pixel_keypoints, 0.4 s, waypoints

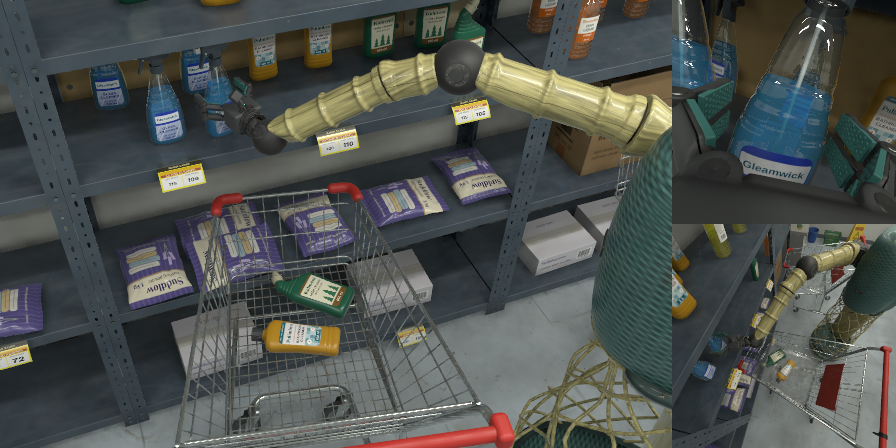R -303 -332 1902, -63 -55 55, 78 -43 46, 107. Camera 1677, 1 -72 -69

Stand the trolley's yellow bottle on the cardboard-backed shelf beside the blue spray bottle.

R417346488366328487411300489
